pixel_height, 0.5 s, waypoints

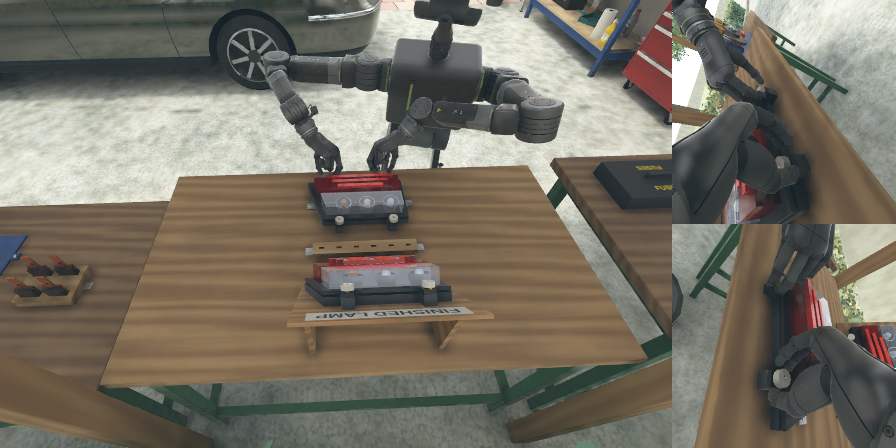R -34 733 820, -4 97 -25, 93 -5 -36, 30, tips 15 24 124, 24 69 125, 6 70 126, -10 40 66, -21 39 60. L 151 737 840, -6 94 -35, 100 5 -2, 29, tips 14 -23 125, 23 -65 125, 6 -70 125, -10 -40 66, -22 -39 60. Base. Camera 783, 0 77 63, 100 1 0

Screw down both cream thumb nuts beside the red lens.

R326171050500500500499t500500500i500500500m500499499r500500499l500500500 L382176046500501500492t503497500i500496501m500501500r500500500l501500500 B499500500
